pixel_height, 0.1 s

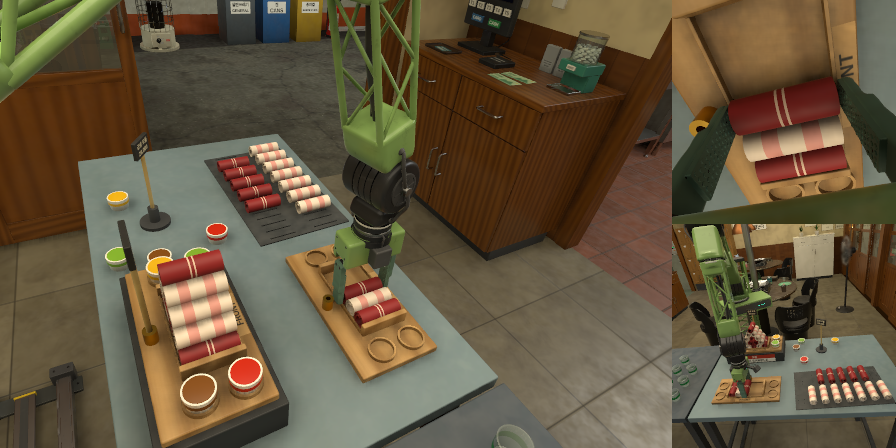R 99 563 556, 0 100 0, 88 0 47, 86. Base. Camera 595, 6 60 80, 100 -9 0

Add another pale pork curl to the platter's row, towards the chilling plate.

R360286037500500500506 B500500500
